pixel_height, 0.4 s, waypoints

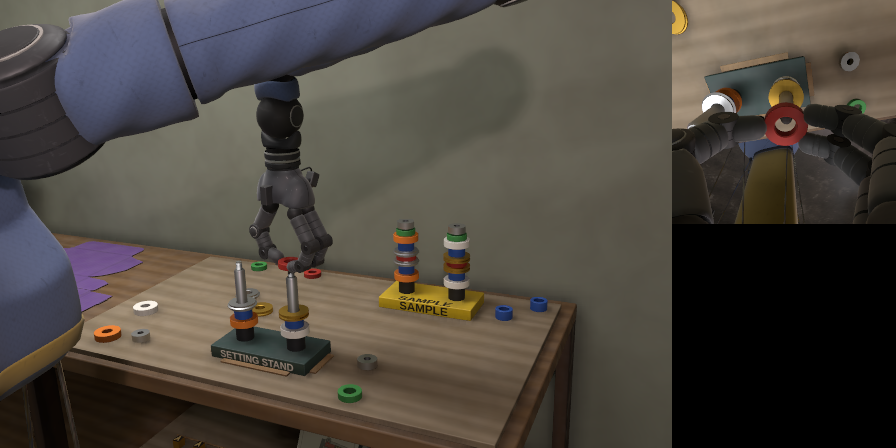R -101 419 1153, -1 100 0, 75 1 -66, 31, tips 0 -28 158, 15 27 160, -15 25 160. Base. Camera 612, -1 29 96, 100 5 0

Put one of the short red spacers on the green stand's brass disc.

R290289148499500499485t500505499i500494497m500494498 B500500500
